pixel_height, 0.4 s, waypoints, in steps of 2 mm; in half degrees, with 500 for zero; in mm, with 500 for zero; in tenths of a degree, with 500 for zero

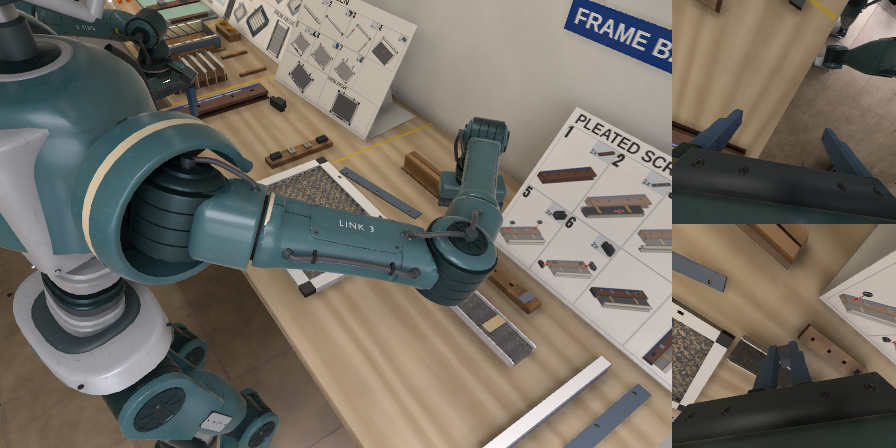R 243 656 652, -1 100 0, 99 0 -12, 15. L -366 596 932, -1 100 0, -67 -1 -74, 110. Base. Camera 1577, 0 70 71, 100 -1 0

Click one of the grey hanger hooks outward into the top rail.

R417203460500418501485 L171120490500499499500 B500500500
